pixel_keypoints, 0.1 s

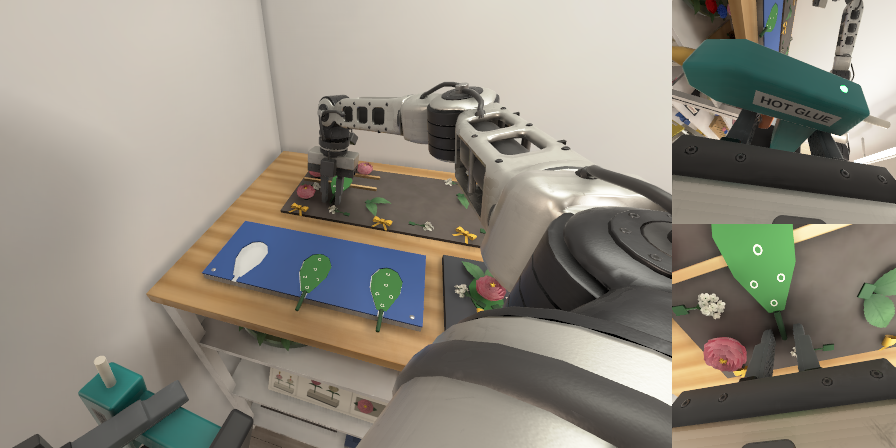R -11 -65 703, -5 83 55, 95 21 -23, 24. L -150 180 261, 69 -32 65, 12 -83 -54, 53. Base. Head -46 40. Camera 1284, 0 -77 -64

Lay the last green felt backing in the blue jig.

R497391500489459497500462503 L150915498333757504347808494 B500500500
